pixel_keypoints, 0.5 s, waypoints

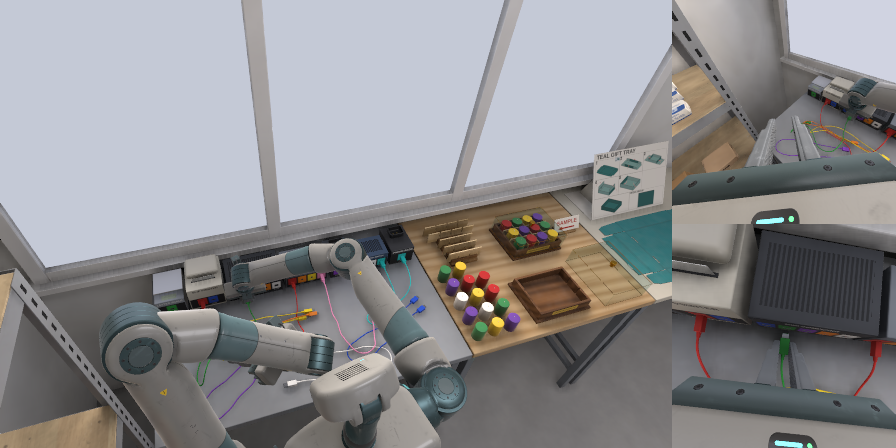R -320 272 1556, -14 42 90, 95 -19 23, 17. L -239 303 1024, -77 16 62, 40 -64 65, 30. Base. Camera 1348, 3 -71 -71

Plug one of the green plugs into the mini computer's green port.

R409591507408606508413605505 L433690500405675500394701500 B500500500
